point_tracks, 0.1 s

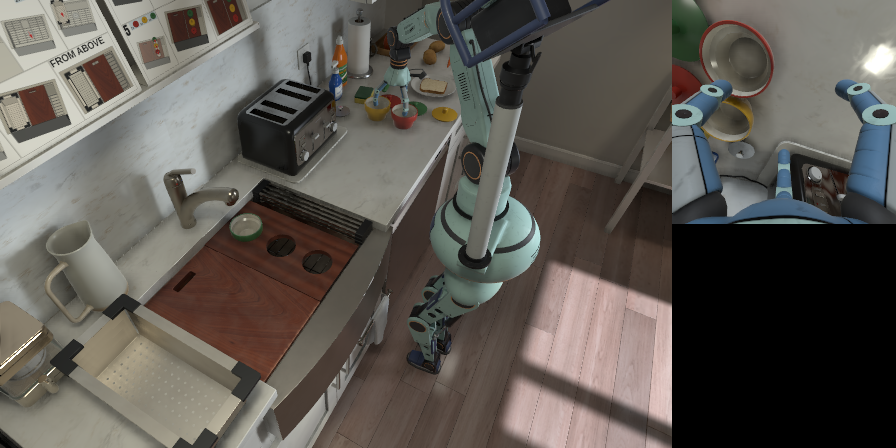R 221 -454 1662, 1 69 73, -57 60 -56, 124, tips 0 -70 146, 61 35 147, -61 35 147. Base. Camera 1299, -1 -69 -73
0: (396.7, 72.3, 1.575)
1: (403.2, 93.8, 1.702)
2: (384.1, 111.0, 1.622)
3: (0.000, -0.070, 0.146)
4: (0.061, 0.035, 0.147)
5: (-0.061, 0.035, 0.147)
base: (0.000, 0.000, 0.000)

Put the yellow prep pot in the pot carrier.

0: (396.7, 72.4, 1.575)
1: (403.3, 93.8, 1.702)
2: (384.2, 111.0, 1.622)
4: (0.061, 0.035, 0.146)
5: (-0.061, 0.035, 0.146)
base: (0.002, -0.029, 0.000)
